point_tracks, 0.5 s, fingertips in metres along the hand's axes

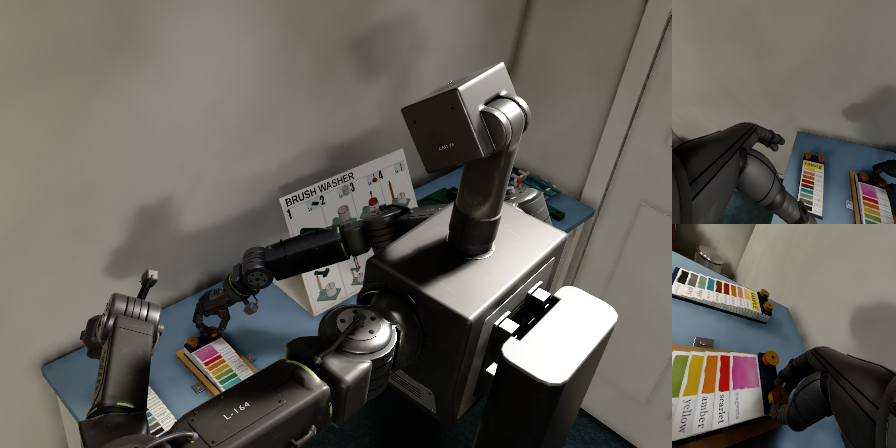R -275 236 1536, -8 81 58, -100 -6 -6, 16, tips 10 24 104, 21 52 105, 4 53 105, -8 36 47, -18 35 43. L -341 184 1121, 18 37 91, 98 2 -20, 81, tips 12 11 103, 20 -89 104, 5 -90 106, -8 -34 55, -18 -33 50. Base. Camera 1157, 8 -81 -58
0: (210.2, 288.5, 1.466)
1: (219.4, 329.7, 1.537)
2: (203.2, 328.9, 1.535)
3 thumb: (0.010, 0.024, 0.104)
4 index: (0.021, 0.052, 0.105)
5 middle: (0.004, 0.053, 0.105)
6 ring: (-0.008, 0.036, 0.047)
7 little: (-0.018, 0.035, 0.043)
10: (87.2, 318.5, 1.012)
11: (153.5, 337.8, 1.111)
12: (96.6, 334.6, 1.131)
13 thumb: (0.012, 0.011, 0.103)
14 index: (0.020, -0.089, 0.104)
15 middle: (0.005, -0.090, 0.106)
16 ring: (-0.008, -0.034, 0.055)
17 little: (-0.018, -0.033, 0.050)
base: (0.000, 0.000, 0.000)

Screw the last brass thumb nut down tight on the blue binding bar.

0: (210.1, 288.4, 1.466)
1: (215.7, 330.4, 1.534)
2: (207.1, 328.0, 1.538)
3 thumb: (0.018, 0.051, 0.094)
4 index: (0.018, 0.040, 0.101)
5 middle: (0.004, 0.040, 0.099)
6 ring: (-0.009, 0.035, 0.047)
7 little: (-0.018, 0.034, 0.044)
10: (87.2, 318.3, 1.012)
11: (153.5, 337.7, 1.111)
12: (96.6, 334.4, 1.131)
13 thumb: (0.012, 0.010, 0.103)
14 index: (0.020, -0.089, 0.105)
